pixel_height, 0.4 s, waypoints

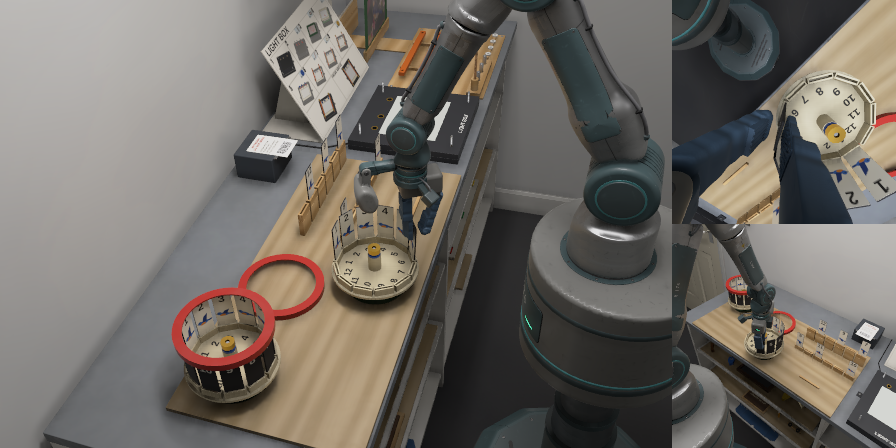R 84 1033 1159, 0 100 -3, -98 0 -18, 16. Base. Camera 1175, -5 65 76, 100 7 0

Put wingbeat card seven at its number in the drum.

R409219171 B500500500
